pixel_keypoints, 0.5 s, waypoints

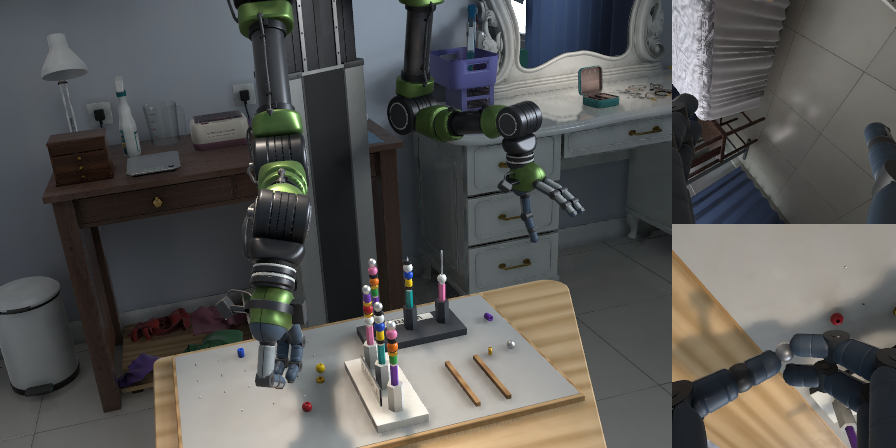R -75 225 996, 8 93 35, 27 -36 89, 3, tips 0 -11 129, 12 13 131, -12 6 129. L 470 -2 1536, 45 86 -23, -34 40 85, 126, tips 0 75 145, 12 -74 147, -12 -74 147. Base. Camera 670, -9 -93 -37

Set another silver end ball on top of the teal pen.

R517457598523570598523562593t500503499i500495498m500500500 L686427500 B500500500
